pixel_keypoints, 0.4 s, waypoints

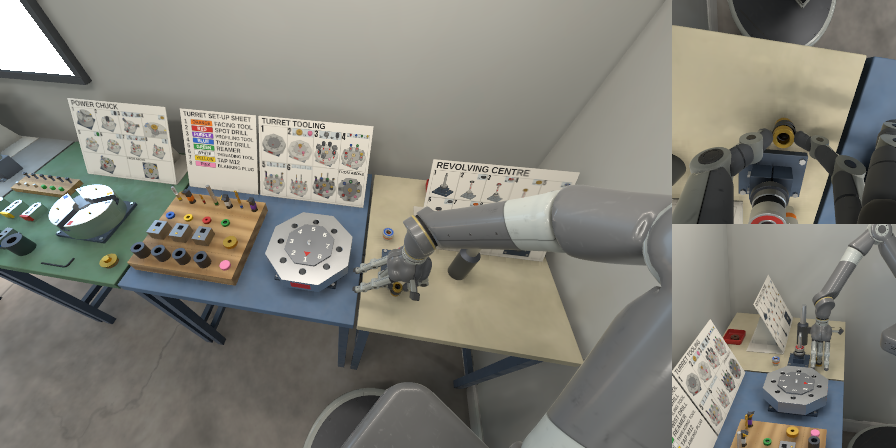R 186 183 794, -3 61 79, -100 -9 3, 27, tips 0 -27 176, 30 123 158, 0 23 178, -30 124 157. Base. Head 46 52. Camera 1637, 0 -61 -79

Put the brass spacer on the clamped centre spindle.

R573552468568583472558582471t500509498i500488509m500488496r500489509 B500500500
